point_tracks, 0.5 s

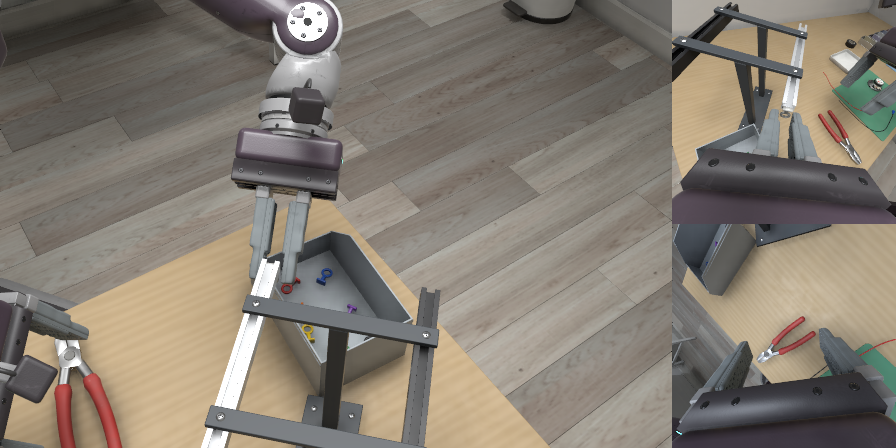R -239 142 583, 27 40 87, -5 91 -40, 94. L -57 41 628, -14 98 -12, -99 -13 2, 17. Camera 1481, 5 -65 -76
0: (-55.8, 359.1, 0.478)
1: (67.4, 325.5, 0.606)
2: (38.3, 461.9, 0.560)
10: (291.4, 140.7, 0.642)
11: (252.4, 265.4, 0.628)
12: (292.8, 270.9, 0.627)

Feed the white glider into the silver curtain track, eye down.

0: (-56.0, 359.0, 0.478)
1: (67.4, 325.6, 0.606)
2: (38.3, 462.0, 0.560)
10: (292.2, 141.0, 0.642)
11: (262.5, 267.1, 0.628)
12: (284.5, 270.0, 0.627)
